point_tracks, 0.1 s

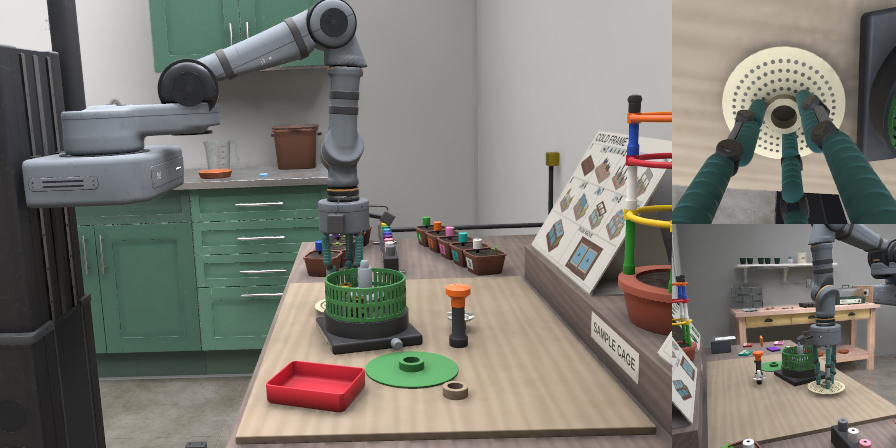R 22 148 1417, 4 98 18, 71 10 -69, 37. Base. Camera 439, -4 -98 -18
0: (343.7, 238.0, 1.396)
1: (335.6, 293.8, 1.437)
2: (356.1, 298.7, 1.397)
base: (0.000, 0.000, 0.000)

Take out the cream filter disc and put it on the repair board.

0: (343.9, 243.9, 1.398)
1: (336.6, 299.6, 1.438)
2: (355.8, 304.3, 1.401)
